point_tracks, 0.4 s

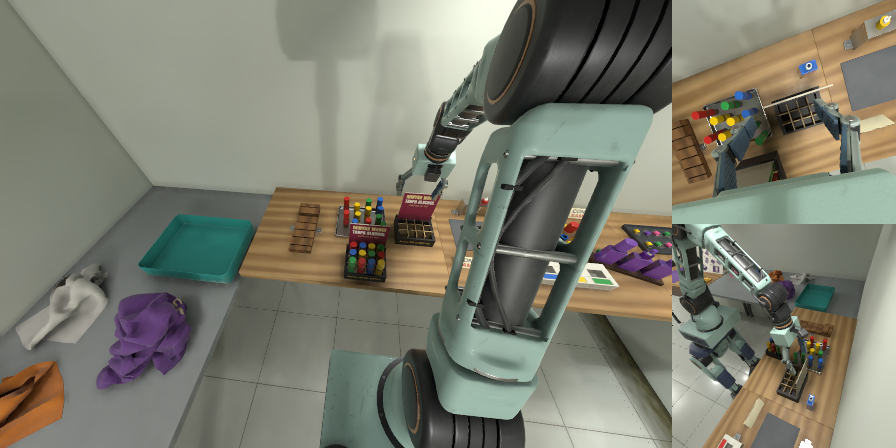R 265 -102 733, 5 43 90, 98 13 -11, 100. Base. Camera 680, 0 -65 -76
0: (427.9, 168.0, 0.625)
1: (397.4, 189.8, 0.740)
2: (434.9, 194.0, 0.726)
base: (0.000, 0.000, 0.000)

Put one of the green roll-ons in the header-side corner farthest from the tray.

0: (399.7, 181.8, 0.594)
1: (384.8, 201.9, 0.709)
2: (403.1, 206.6, 0.696)
